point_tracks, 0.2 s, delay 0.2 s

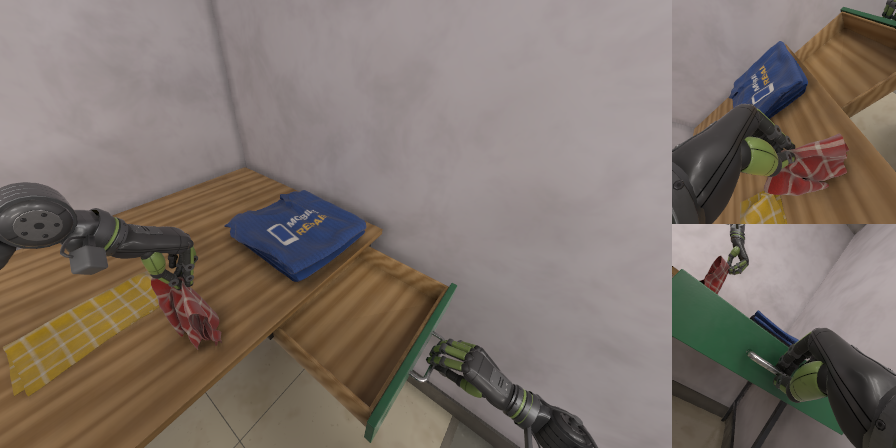R 219 307 568, -65 10 76, -41 -88 -24, 3, tips 15 39 124, 21 57 126, 4 58 125, -13 58 122, -28 52 109. L -284 105 479, -1 81 59, -64 45 -62, 0, tips 15 -38 125, 21 -51 126, 3 -48 125, -12 -47 121, -28 -49 109. Base. Head 0 36. Camera 1295, 0 -81 -59
0: (495.2, 381.9, 0.477)
1: (436.1, 365.9, 0.570)
2: (432.7, 358.1, 0.565)
3: (0.015, 0.039, 0.124)
4: (0.021, 0.057, 0.126)
5: (0.004, 0.058, 0.125)
6: (-0.013, 0.058, 0.122)
7: (-0.028, 0.052, 0.109)
10: (156.8, 228.2, 0.408)
11: (177.1, 282.5, 0.473)
12: (188.0, 276.2, 0.486)
13: (0.015, -0.038, 0.125)
14: (0.021, -0.051, 0.126)
15: (0.003, -0.048, 0.125)
16: (-0.012, -0.047, 0.121)
17: (-0.028, -0.049, 0.109)
base: (0.000, 0.000, 0.000)
head: (0.000, 0.628)

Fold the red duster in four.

0: (497.6, 383.0, 0.474)
1: (437.6, 366.3, 0.567)
2: (434.7, 359.4, 0.563)
3: (0.020, 0.077, 0.102)
4: (0.019, 0.031, 0.114)
5: (0.005, 0.046, 0.120)
6: (-0.012, 0.050, 0.119)
10: (141.1, 248.4, 0.401)
11: (164.0, 300.7, 0.466)
12: (175.3, 293.9, 0.479)
13: (0.021, -0.081, 0.100)
14: (0.018, -0.024, 0.112)
15: (0.005, -0.036, 0.119)
17: (-0.028, -0.050, 0.109)
head: (0.000, 0.630)
